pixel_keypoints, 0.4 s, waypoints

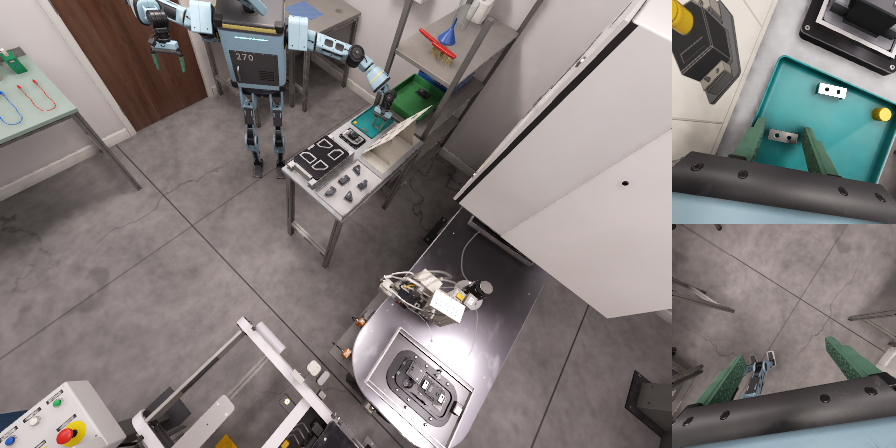R -846 -799 1436, -12 69 72, -99 -3 -14, 110. L 269 -645 1863, -31 67 67, -83 -54 15, 50. Base. Camera 1337, 14 -45 -88

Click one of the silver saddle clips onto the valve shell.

R328226500 L547329500536351499543357501 B500500500
